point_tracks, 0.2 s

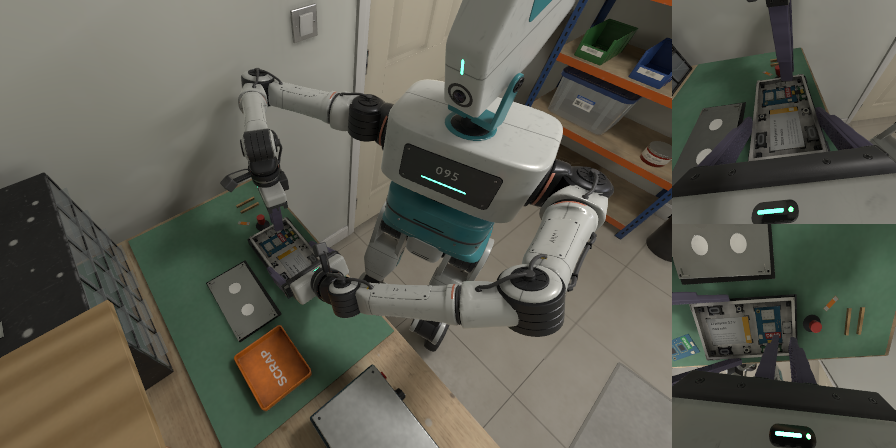R -159 -5 870, -1 60 80, -43 -72 54, 20. L -109 90 833, -50 -19 84, 80 -49 36, 116. Base. Camera 1648, 0 -60 -80
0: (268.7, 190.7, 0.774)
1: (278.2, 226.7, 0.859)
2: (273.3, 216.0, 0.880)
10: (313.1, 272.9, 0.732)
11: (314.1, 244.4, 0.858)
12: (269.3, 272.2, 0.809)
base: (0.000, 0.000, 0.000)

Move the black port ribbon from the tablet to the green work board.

0: (277.3, 195.6, 0.774)
1: (287.2, 230.8, 0.859)
2: (280.3, 220.8, 0.879)
10: (313.2, 274.6, 0.739)
11: (312.9, 247.8, 0.865)
12: (271.9, 273.4, 0.819)
